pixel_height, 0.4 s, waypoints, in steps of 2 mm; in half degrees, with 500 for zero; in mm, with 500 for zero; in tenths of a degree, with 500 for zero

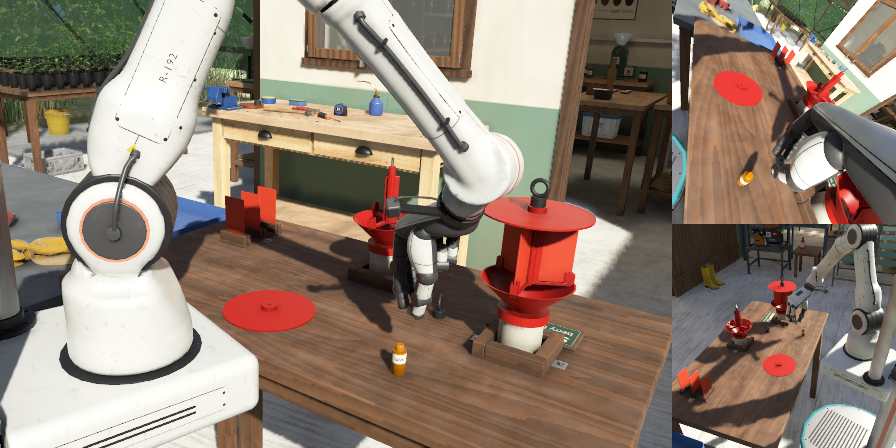R 139 424 921, -1 100 5, -23 -5 97, 12, tips 22 47 177, 34 78 178, 8 83 178, -15 61 79, -31 60 72. Base. Camera 1392, 1 31 95, 100 -4 0

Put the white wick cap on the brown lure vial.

R405311479500500500488t501518495i498491496m500489495r500500500l501500500 B500500500
